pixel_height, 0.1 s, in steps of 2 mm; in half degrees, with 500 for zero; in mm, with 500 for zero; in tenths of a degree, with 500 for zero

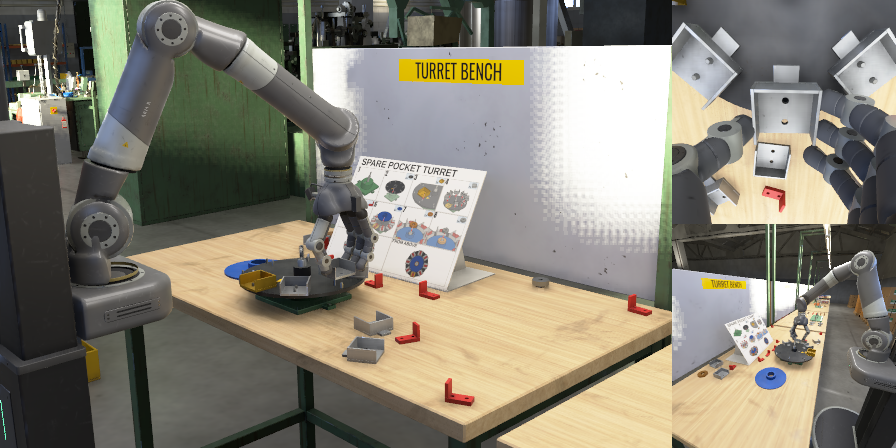R -4 473 1648, 0 100 1, 78 -1 63, 55, tips 0 -39 175, 30 39 178, 0 39 178, -30 32 177. Base. Camera 1450, -1 23 97, 100 3 0

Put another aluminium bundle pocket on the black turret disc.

R340265483500499500485t500511498i500492498m500492499r500500500 B500500500
